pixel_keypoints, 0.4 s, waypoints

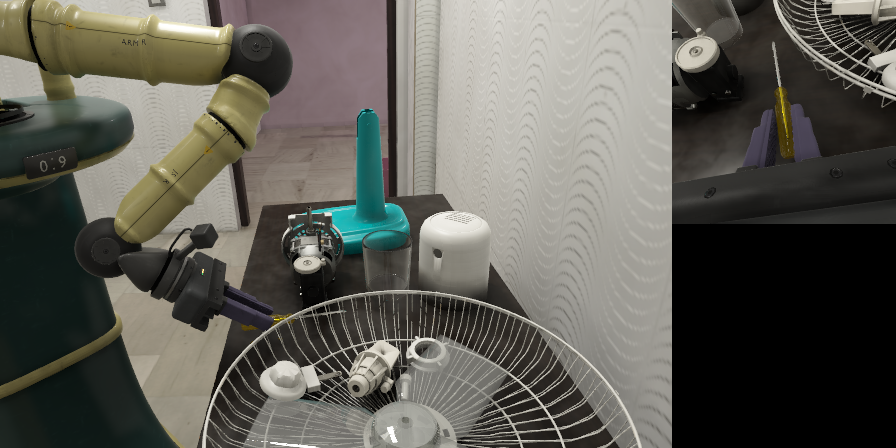R -104 132 679, 82 46 34, 15 40 -90, 16. Camera 1181, -6 -91 -41

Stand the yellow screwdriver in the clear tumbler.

R347563496424611486425622508
